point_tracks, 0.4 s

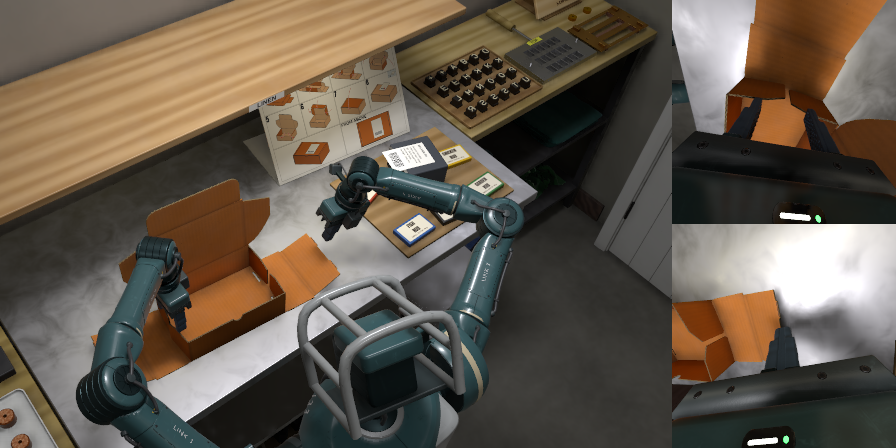R -18 24 1704, -36 62 70, 75 -26 61, 0. L -337 185 1524, -4 63 78, -63 -62 46, 60. Base. Camera 1377, 7 -65 -75
0: (346.6, 200.3, 1.620)
1: (324.0, 234.8, 1.698)
2: (330.6, 232.5, 1.710)
10: (162.8, 280.2, 1.430)
11: (160.7, 300.2, 1.542)
12: (181.3, 326.4, 1.505)
base: (0.000, 0.000, 0.000)

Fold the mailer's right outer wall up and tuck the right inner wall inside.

0: (345.3, 214.0, 1.668)
1: (321.8, 249.4, 1.738)
2: (329.0, 247.4, 1.752)
10: (163.3, 283.8, 1.436)
11: (161.2, 303.6, 1.548)
12: (181.8, 330.0, 1.510)
